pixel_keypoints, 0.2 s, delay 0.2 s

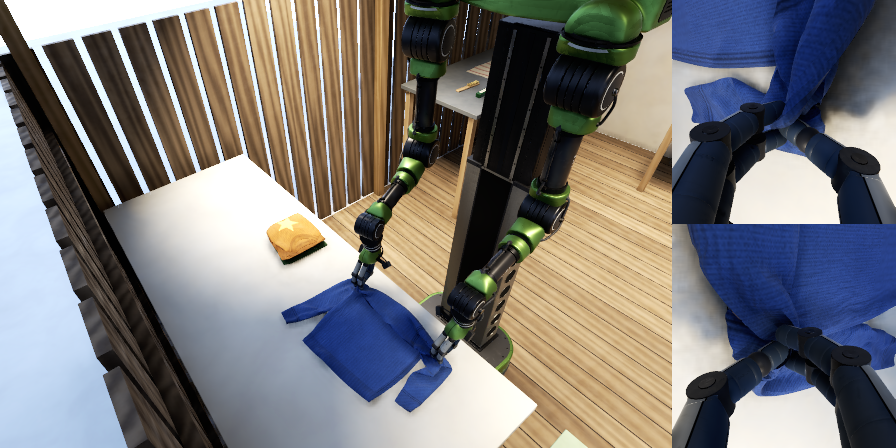R 83 206 1413, -29 91 31, -61 7 -79, 0, tips 0 -5 145, 12 2 148, -12 6 147. L 301 384 1194, -39 83 40, 74 2 68, 0, tips 0 5 145, 12 -6 147, -12 -4 147. Base. Camera 1134, -5 -75 -66

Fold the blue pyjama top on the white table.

R529551498521596500517597500t500523486i500479488m500479489 L616661500599704502594706502t500475485i500521489m500520489 B500500500
